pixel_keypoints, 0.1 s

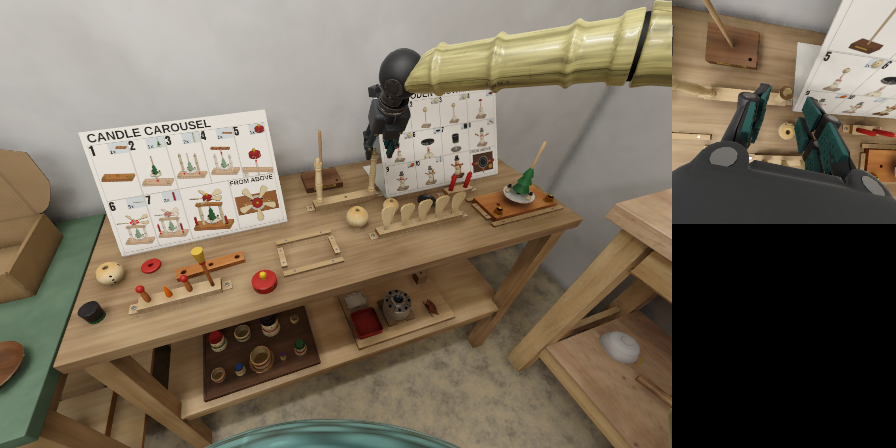R 112 -201 783, -6 36 93, 99 -10 10, 44. Base. Head 3 43. Camera 1391, 0 -73 -68

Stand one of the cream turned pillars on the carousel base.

R550342515 B500500500
